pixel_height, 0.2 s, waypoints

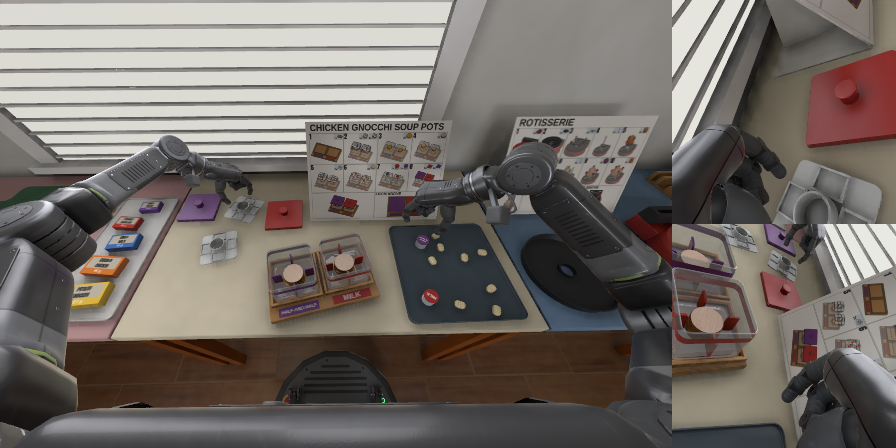R 207 423 331, -1 100 0, -87 -1 49, 39, tips 16 9 124, 15 83 126, 7 44 74, -10 40 66, -21 39 60. L -319 522 523, 0 100 0, -81 0 -58, 38, tips 15 -10 125, 15 -83 125, 6 -44 74, -10 -41 66, -22 -39 60. Base. Head -1 50. Camera 587, 0 79 62, 100 0 0

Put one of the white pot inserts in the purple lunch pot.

R425222162500500500499t500500500i500500500m500500500r500500499l499500500 L238195065500500500499t500500500i500500500m500500500r500500500l501499500 B500500500
